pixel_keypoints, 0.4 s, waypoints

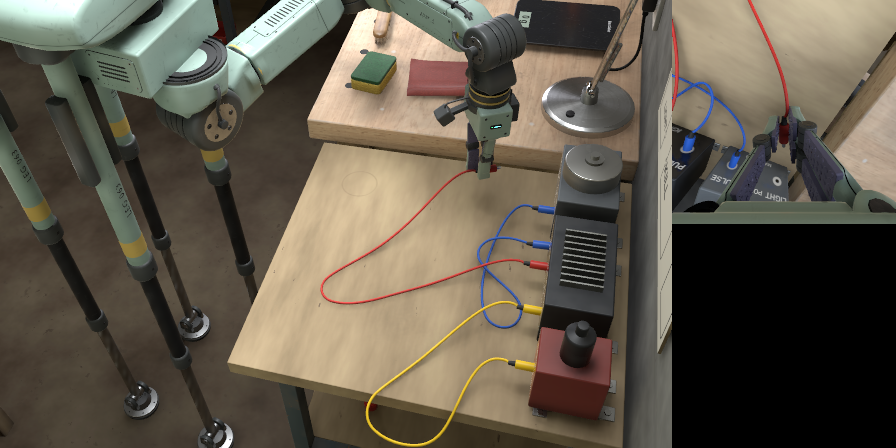R 249 -100 1263, 7 67 74, -18 -72 67, 11. Base. Camera 968, -8 -67 -74

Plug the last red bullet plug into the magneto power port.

R693353504685440507686428501 B500500500
